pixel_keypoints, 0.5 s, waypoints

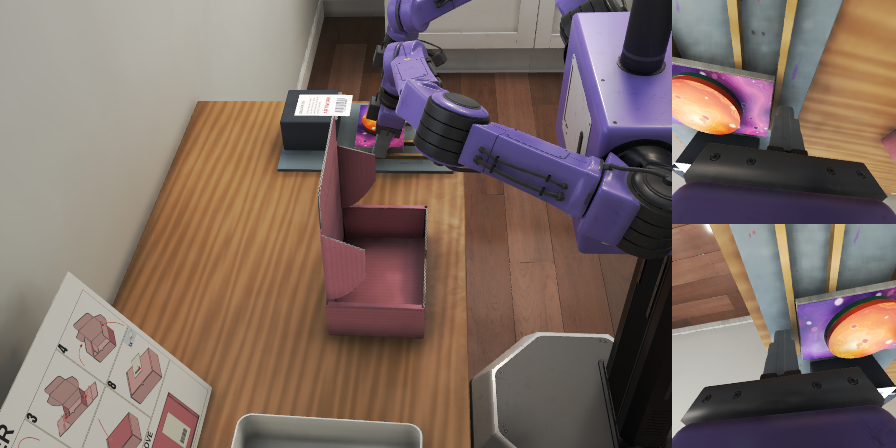R 108 -279 1666, -19 70 69, -10 69 -72, 0. L 89 -149 1529, -19 69 69, -11 69 -72, 0. Base. Camera 980, -7 -73 -68

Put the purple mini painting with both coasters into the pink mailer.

R561246494548313494548320494 L557313508543387508544379508 B500500500
